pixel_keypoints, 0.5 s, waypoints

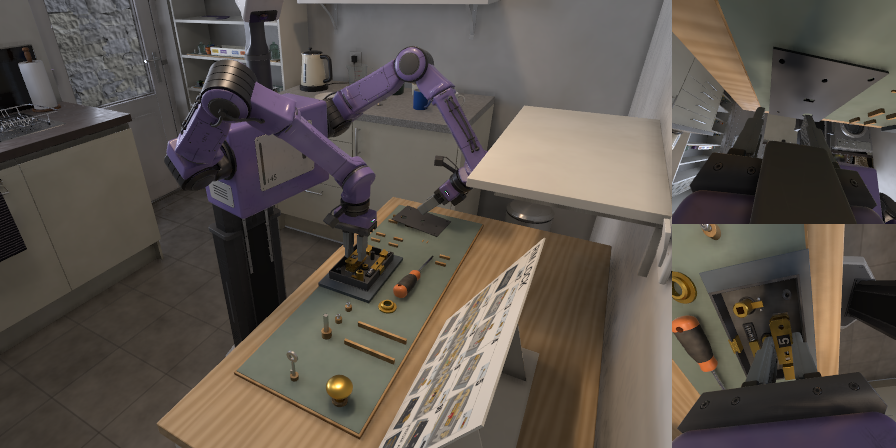R 49 73 1100, 3 87 49, -86 -23 45, 25. L 278 -57 1321, -55 45 70, -57 41 -71, 53. Base. Camera 679, -3 -87 -50

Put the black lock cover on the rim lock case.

R518484505524549506513543502 L619440500585477500595464500 B500500500
